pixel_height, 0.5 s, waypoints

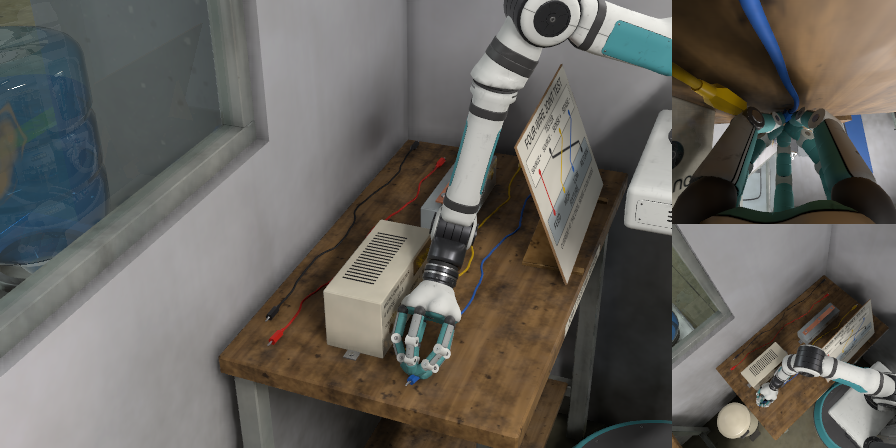R 83 1048 1269, -32 69 -64, 20 -61 -76, 3, tips 0 -10 146, 16 3 147, 5 7 144, -6 8 144, -8 -3 145. Base. Camera 1069, -2 51 86, 100 5 0

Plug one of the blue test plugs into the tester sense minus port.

R414356045499500500497t500511494i479499488m492489492r508489492l514505491 B500500500
